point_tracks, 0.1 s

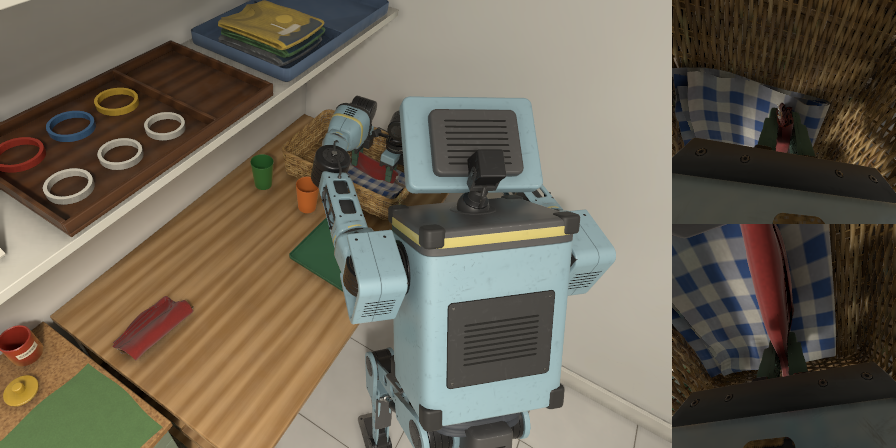R 182 -160 1541, -7 68 73, 53 -60 60, 11. L 71 -222 1586, -7 67 74, 52 -61 60, 16. Base. Camera 1867, 7 -67 -74
0: (394.7, 147.3, 1.454)
1: (386.7, 178.1, 1.532)
2: (390.8, 173.2, 1.551)
10: (359.3, 130.9, 1.497)
11: (358.0, 156.4, 1.597)
12: (353.0, 161.9, 1.575)
base: (0.000, 0.000, 0.000)

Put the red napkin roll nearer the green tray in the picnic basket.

0: (394.7, 147.7, 1.455)
1: (386.8, 178.3, 1.534)
2: (390.8, 173.6, 1.552)
10: (359.1, 131.5, 1.498)
11: (357.7, 157.2, 1.597)
12: (352.8, 162.3, 1.576)
base: (0.000, 0.000, -0.001)
